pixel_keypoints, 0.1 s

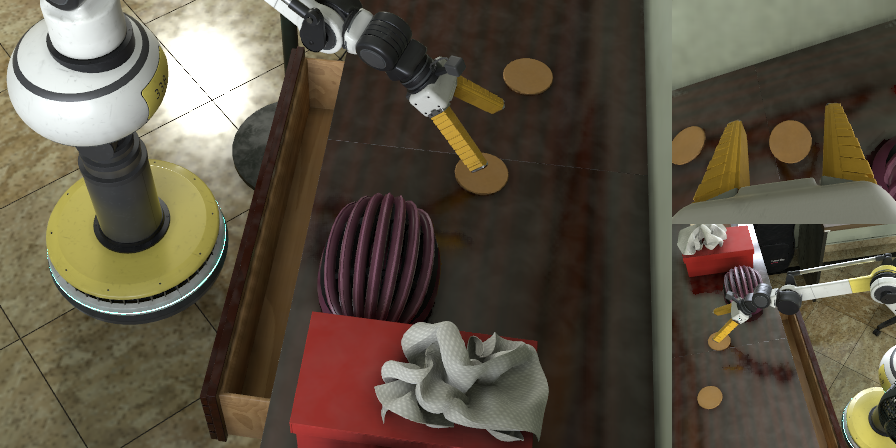R 265 -146 1723, 72 57 39, -30 77 -56, 111. Camera 2367, -1 -59 -81

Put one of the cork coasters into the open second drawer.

R604319510
